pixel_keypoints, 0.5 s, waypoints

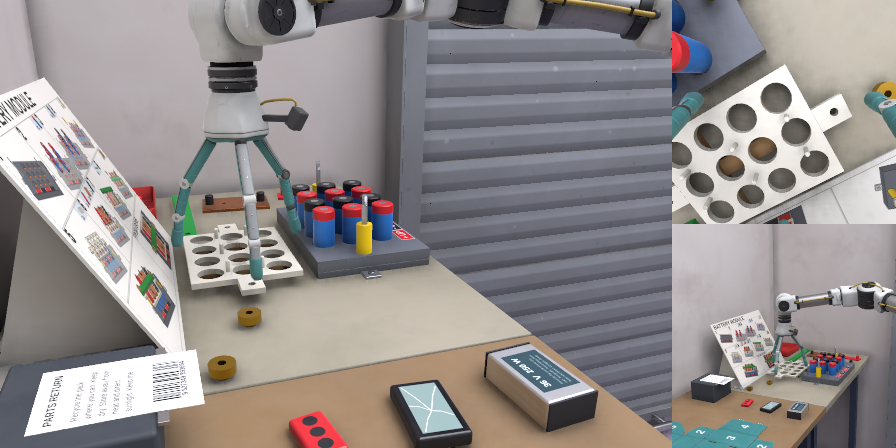R -125 27 770, 1 95 32, -67 24 -70, 175, tips 0 -97 200, 84 48 200, -84 48 200. Base. Camera 320, -1 -95 -31

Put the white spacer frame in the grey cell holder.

R404432514458531510351590519t500509500i492496500m508496500 B500500500
